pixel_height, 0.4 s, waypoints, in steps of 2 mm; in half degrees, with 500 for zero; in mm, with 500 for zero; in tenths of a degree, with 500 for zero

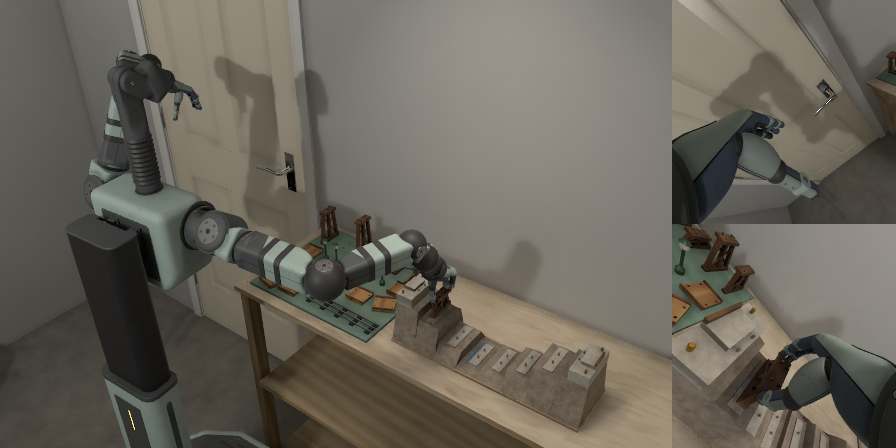R 206 1084 1400, 0 100 1, 64 -1 77, 51, tips 12 8 105, 19 72 106, 5 72 105, -8 36 47. L -513 783 1995, 0 100 0, -59 0 -81, 81, tips 13 10 103, 18 -89 104, 3 -89 105, -11 -90 102. Base. Camera 2092, -3 52 85, 100 6 0

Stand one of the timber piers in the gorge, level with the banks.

R439296499500500500485t500513499i499494500m500494499r500500500 L186111655500500500500
